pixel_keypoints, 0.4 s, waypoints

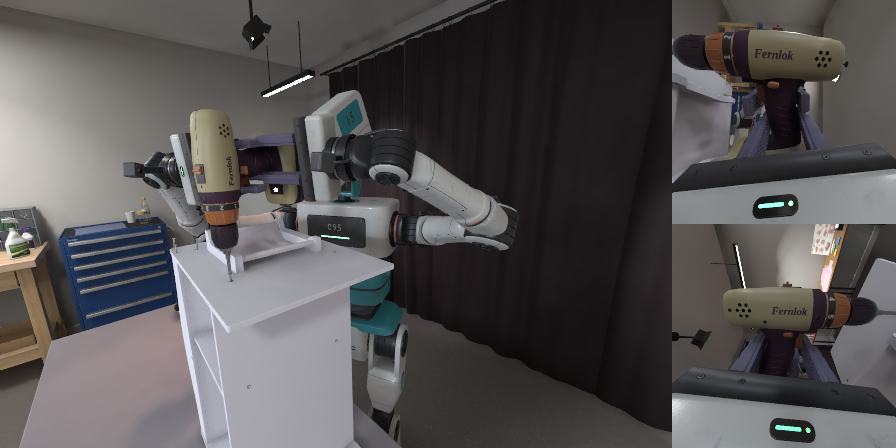R -136 -93 458, 88 7 -48, 10 95 31, 60. L -154 -115 502, -90 -9 43, -10 -91 -40, 47. Base. Camera 703, -3 -98 -22

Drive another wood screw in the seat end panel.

R369430496412396496421460495 L470407497409384501417431495 B500500501
